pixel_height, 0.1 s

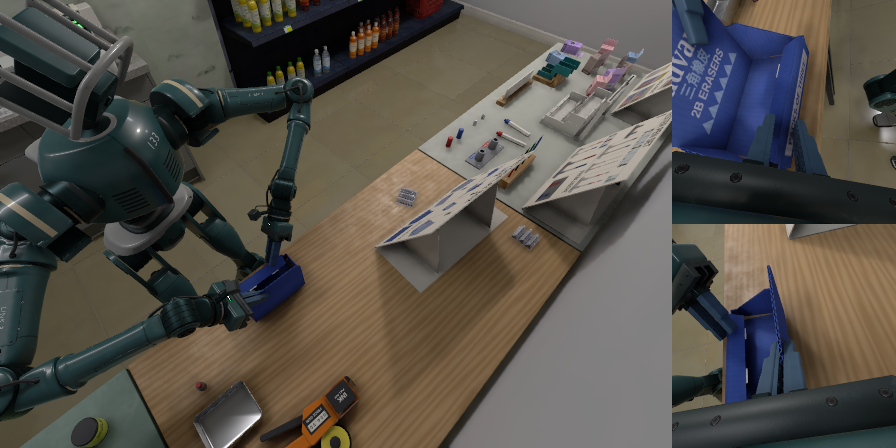R -199 761 306, 57 67 48, 66 -3 -75, 3. L -204 825 442, -21 66 -72, -57 52 64, 22. Base. Camera 866, -1 82 57, 100 2 0

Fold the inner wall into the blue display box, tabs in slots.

R261295105501499501497 L271261027517498511498
